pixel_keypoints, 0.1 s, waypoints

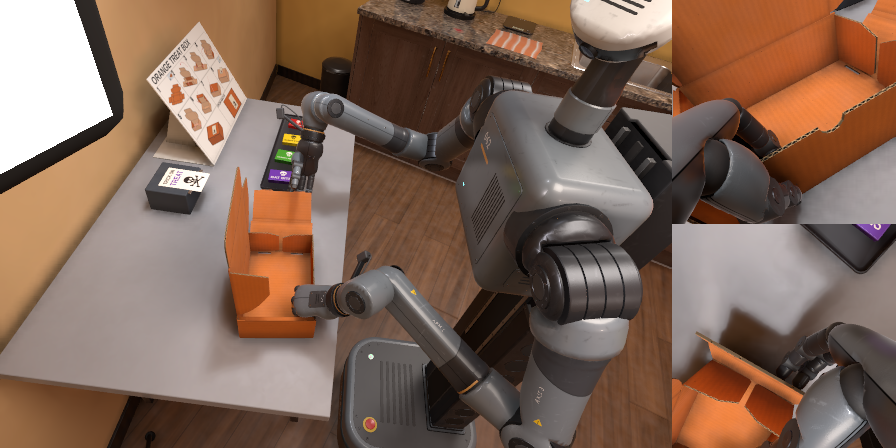R -107 -83 982, -16 89 -42, -14 40 91, 64, tips 17 7 124, 27 86 125, 6 88 124, -16 88 121. L -56 184 885, -5 41 91, 100 9 1, 0, tips 17 -38 123, 24 -52 123, 6 -50 123, -13 -49 120. Base. Camera 804, 12 -68 -73

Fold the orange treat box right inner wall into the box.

R467393498458438500457460493t500501500i500501500m500500500r500500500 L474601509481622507470620507t506464481i499516492m500509495r500504498 B500500500
